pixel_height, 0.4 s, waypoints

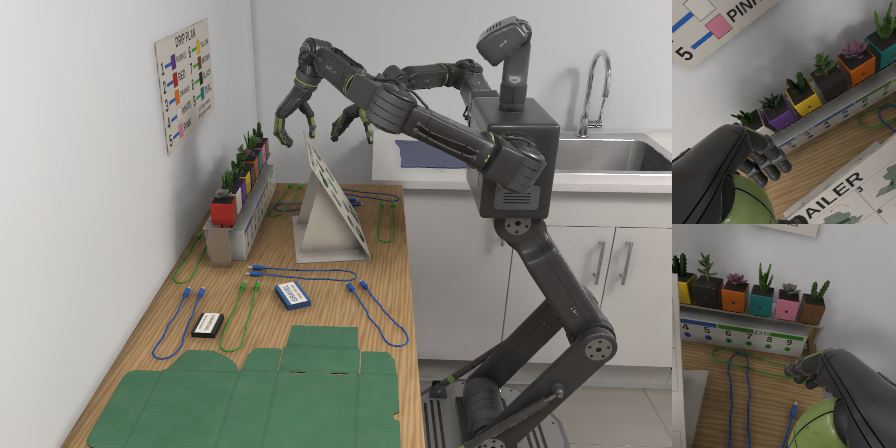R 45 566 1883, -14 90 -40, -95 0 33, 96, tips 15 -12 123, 21 106 124, 4 106 125, -13 107 122, -28 104 102. L -95 471 1587, 28 96 6, 96 -28 0, 44, tips 15 -17 124, 21 -77 125, 4 -76 125, -12 -77 122, -28 -79 109. Base. Camera 764, 0 41 91, 100 1 0

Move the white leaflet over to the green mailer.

R351138198t500500500i500500500 L304142275500500500491t500495500i500505500m500504500r500505500l500504500 B500500500
